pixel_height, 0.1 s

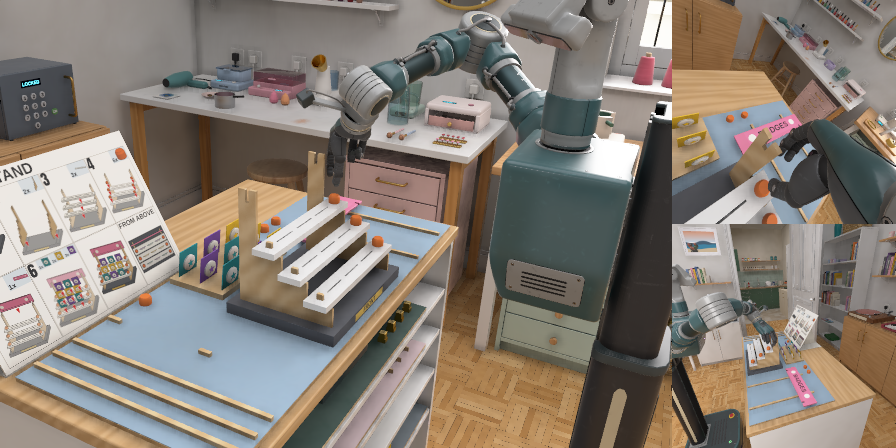R 17 425 1211, -10 100 2, -9 -3 100, 31, tips 16 23 125, 24 70 125, 6 70 125, -10 40 66, -22 39 59. Base. Camera 624, 2 40 92, 100 -4 0

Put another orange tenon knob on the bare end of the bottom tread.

R336172200501485499499t499501500i500500500m500499500r500500499l500500500 B500500500
